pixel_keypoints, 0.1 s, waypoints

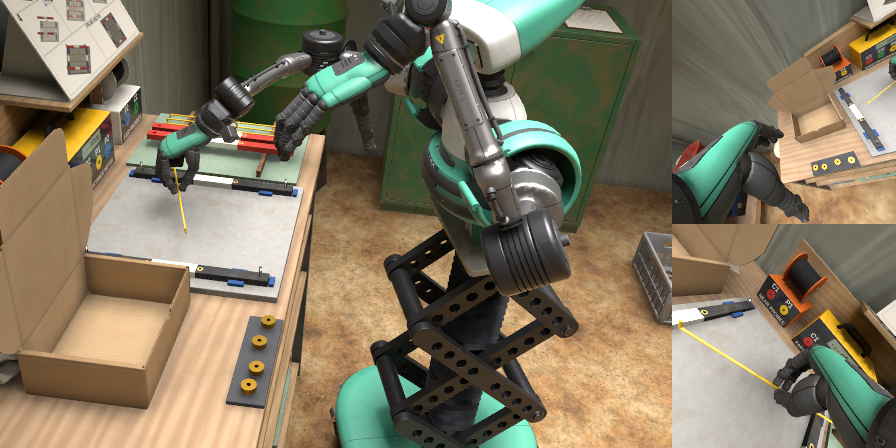R -323 -78 1450, -15 81 57, -96 1 -27, 1, tips 15 38 124, 24 54 125, 6 55 125, -10 40 62, -21 40 56. L -12 -106 945, -9 83 55, 98 -2 20, 96, tips 15 12 123, 21 -106 124, 4 -106 125, -13 -107 122, -28 -104 102. Base. Camera 1701, 9 -83 -55

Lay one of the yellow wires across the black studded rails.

R347357513352433513344434513t501503499i500498499m500500499r500500501l501500501 L498252500532380499447381499 B500500500
